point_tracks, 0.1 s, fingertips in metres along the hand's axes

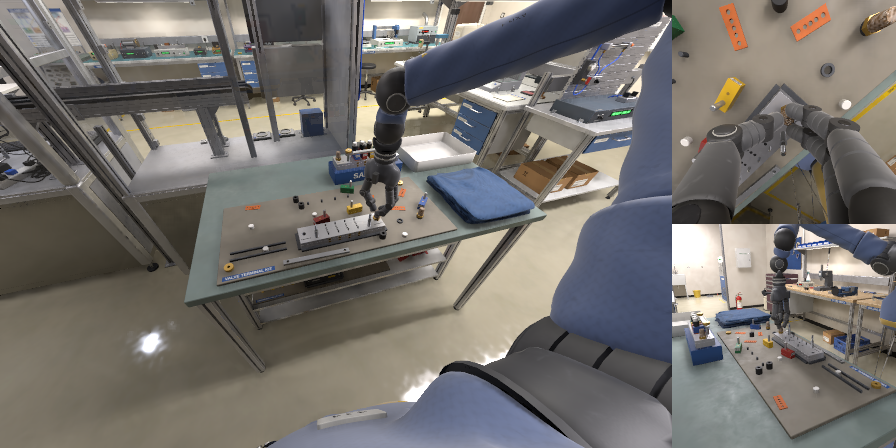R 136 -55 770, 0 72 69, 81 41 -43, 1, tips 0 -11 176, 15 11 178, -15 14 178. Base. Head -19 44. Camera 585, 0 -72 -70
0: (380.4, 175.8, 0.686)
1: (372.8, 205.4, 0.774)
2: (378.4, 207.9, 0.765)
3 thumb: (0.000, -0.011, 0.176)
4 index: (0.015, 0.011, 0.178)
5 middle: (-0.015, 0.014, 0.178)
base: (0.000, 0.000, 0.000)
head: (-0.332, 0.767)

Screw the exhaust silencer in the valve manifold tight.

0: (381.0, 175.7, 0.688)
1: (374.3, 204.9, 0.777)
2: (377.8, 208.2, 0.765)
3 thumb: (0.000, -0.003, 0.173)
4 index: (0.015, 0.003, 0.175)
5 middle: (-0.015, 0.007, 0.176)
